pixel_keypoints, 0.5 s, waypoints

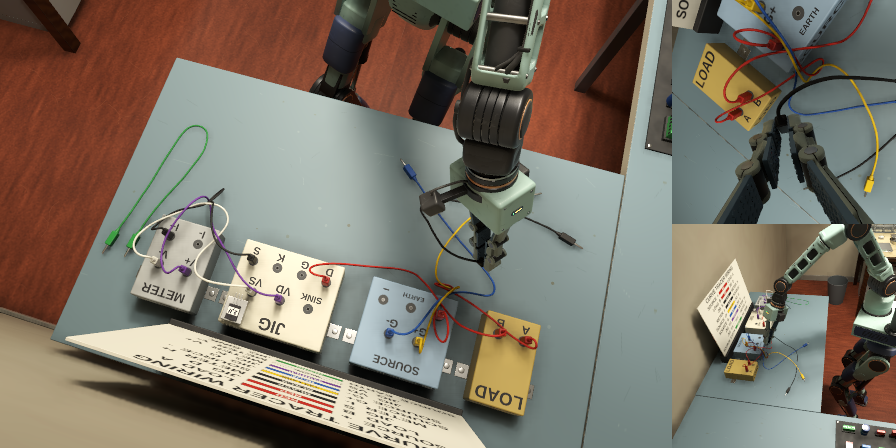R 227 45 822, 19 59 78, -52 -62 59, 11. Base. Camera 1772, -1 -30 -95

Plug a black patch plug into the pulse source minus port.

R624471501618560500607550488 B500500500
